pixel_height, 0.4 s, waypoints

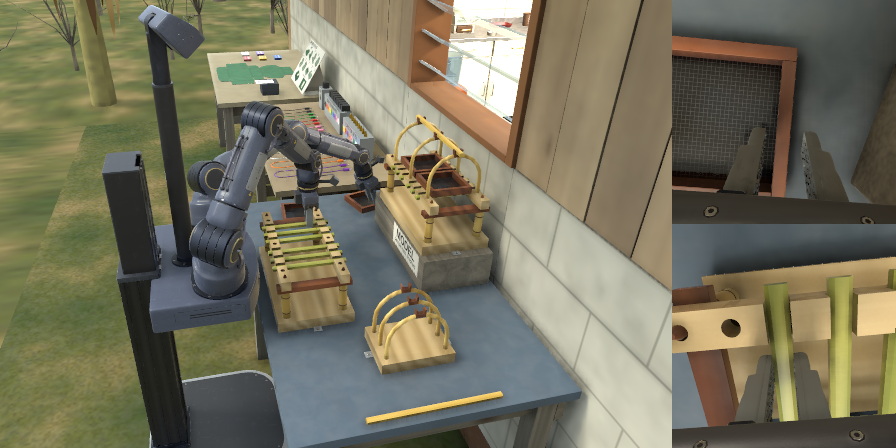R -80 924 1631, 1 100 0, 23 0 -97, 15. L 161 1044 2031, 30 94 17, 51 -1 -86, 28. Base. Camera 1093, 1 50 87, 100 -1 0

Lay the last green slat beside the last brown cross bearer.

R308221167500500500485 L372198049 B500500500
